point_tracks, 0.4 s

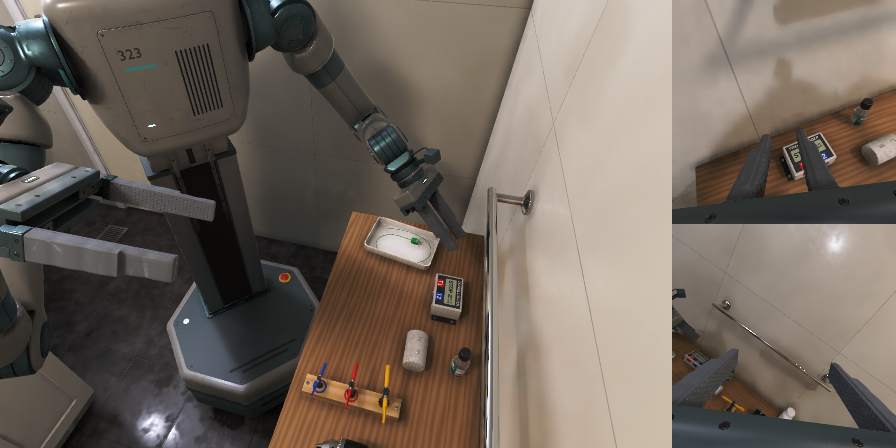R -156 10 412, 97 21 13, 4 40 -92, 128. L 266 34 879, 61 78 17, -54 56 -63, 36. Camera 1566, -1 -70 -72
0: (64.3, 208.1, 0.397)
1: (204.6, 207.0, 0.480)
2: (159.3, 268.3, 0.344)
10: (423.5, 195.7, 0.858)
11: (449.6, 245.6, 0.862)
12: (458.3, 231.0, 0.897)

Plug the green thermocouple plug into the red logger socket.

0: (64.2, 207.8, 0.397)
1: (204.5, 206.7, 0.480)
2: (159.0, 267.8, 0.344)
10: (393.5, 201.1, 0.959)
11: (423.4, 241.6, 0.963)
12: (429.9, 226.9, 0.998)
